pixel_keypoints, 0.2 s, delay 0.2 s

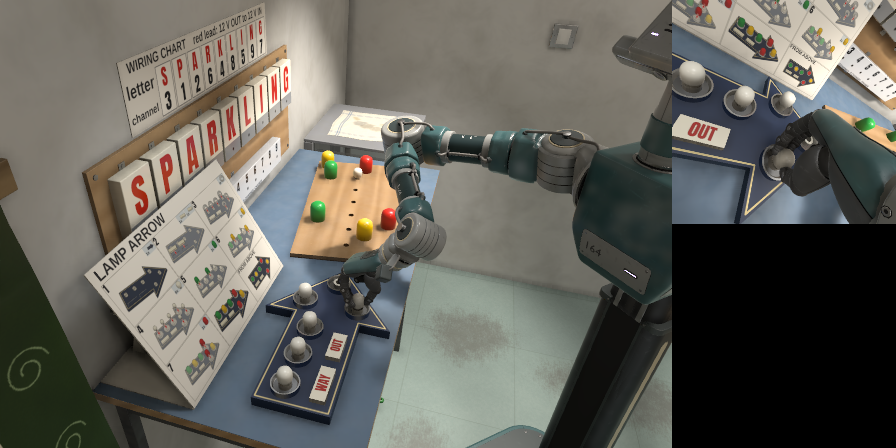R 46 160 1030, -4 84 54, -85 -31 42, 12, tips 3 34 122, 25 55 124, 4 67 126, -10 43 56, -22 42 51. Base. Camera 758, 3 -83 -55

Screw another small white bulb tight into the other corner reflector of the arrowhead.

R525542503530616503513607503t499497500i499501500m500501500r500499500l501500500 B500500500
